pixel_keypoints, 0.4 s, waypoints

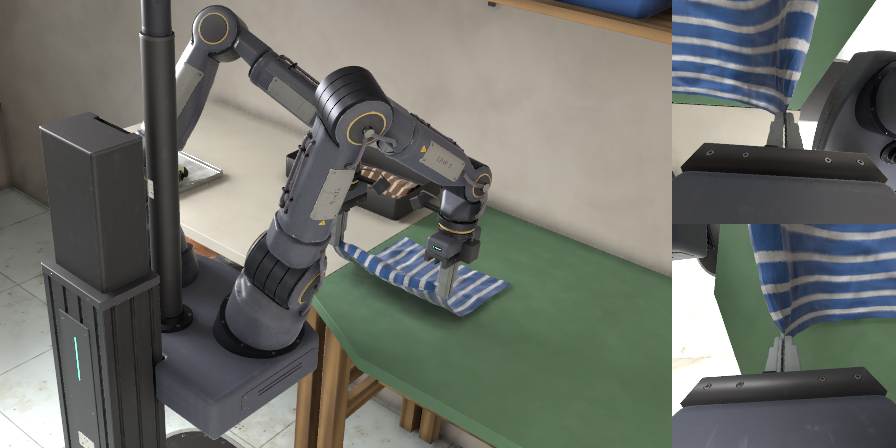R 198 120 1478, -10 89 45, 63 -29 72, 2. L 1 29 1613, -9 89 45, -63 30 -72, 3. Base. Camera 919, 7 -87 -49

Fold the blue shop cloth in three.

R626508517609599513614594510 L514439516501524509509519512 B500500500
